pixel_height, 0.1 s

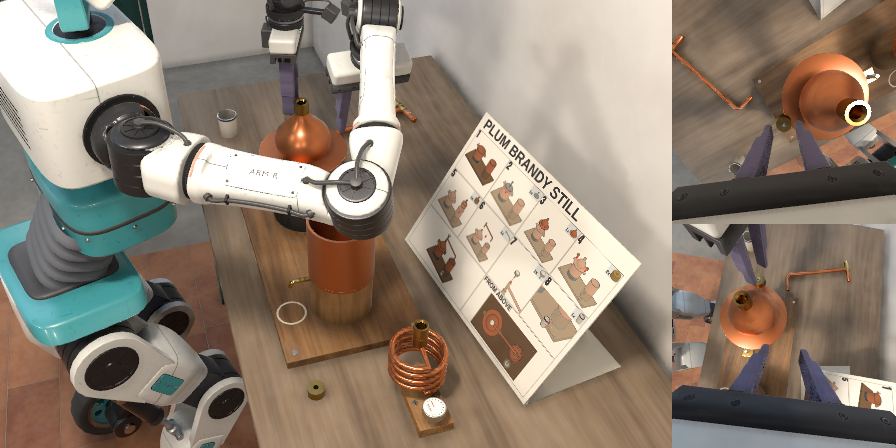R 33 774 1116, -9 94 33, 96 0 27, 52. L -95 829 1261, 0 100 0, -8 0 -100, 38. Base. Camera 1053, -1 67 74, 100 1 0

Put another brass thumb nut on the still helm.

R358119279 L286090240500495502500
